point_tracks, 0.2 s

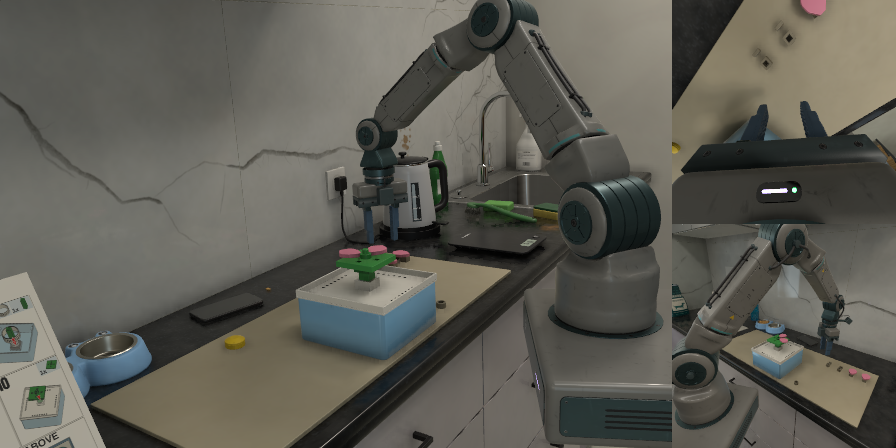R 102 26 1386, 7 97 23, 96 -13 24, 44. Base. Camera 506, -7 -97 -25
0: (378.3, 181.0, 1.359)
1: (367.3, 236.8, 1.379)
2: (395.0, 232.9, 1.394)
base: (0.000, 0.000, 0.000)

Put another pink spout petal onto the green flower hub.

0: (379.3, 184.6, 1.409)
1: (369.9, 239.0, 1.423)
2: (394.3, 233.6, 1.453)
